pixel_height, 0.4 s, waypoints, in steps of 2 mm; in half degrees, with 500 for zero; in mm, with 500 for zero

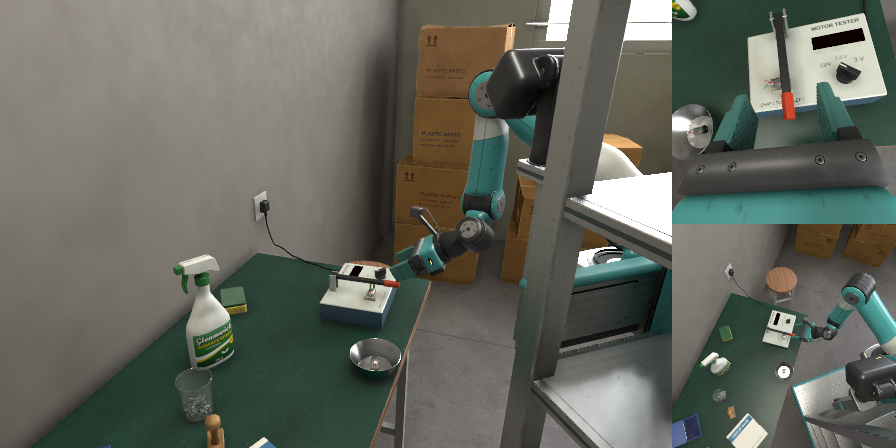R 146 525 994, -81 53 26, 30 0 95, 63. Camera 1355, 0 39 92, 100 1 0

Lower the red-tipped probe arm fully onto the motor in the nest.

R407250436500500500507
